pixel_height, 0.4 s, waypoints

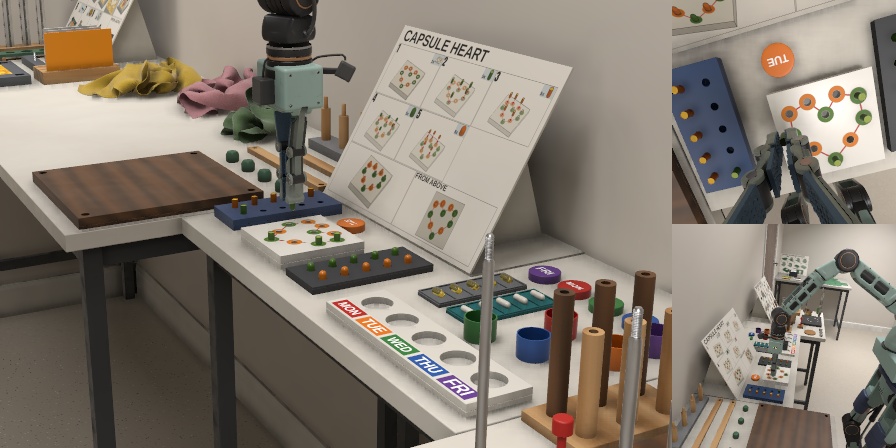R -64 462 1545, 0 100 0, 46 0 -89, 7. Base. Camera 535, 0 32 95, 100 0 0

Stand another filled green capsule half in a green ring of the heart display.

R312199069500500500493 B500500500
